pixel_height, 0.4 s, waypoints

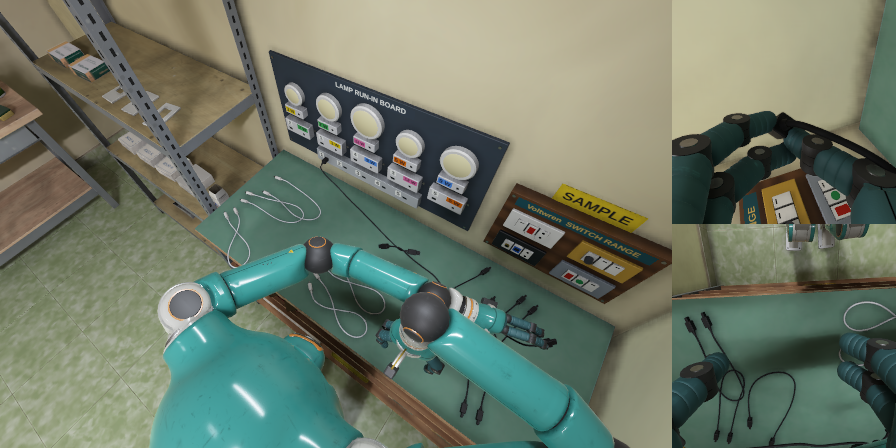R 95 741 165, -1 100 0, -79 -1 61, 80, tips 0 -49 146, 12 47 146, -12 47 146. L 376 767 195, 92 22 -32, -12 94 31, 0, tips 0 8 144, 12 -13 147, -12 3 143. Base. Camera 1024, -6 83 55, 100 7 0

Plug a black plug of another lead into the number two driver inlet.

R406352282500500500501t500500500i500501500m500501500 L538342250500501499500t500483490i500517493m500508496 B500500500
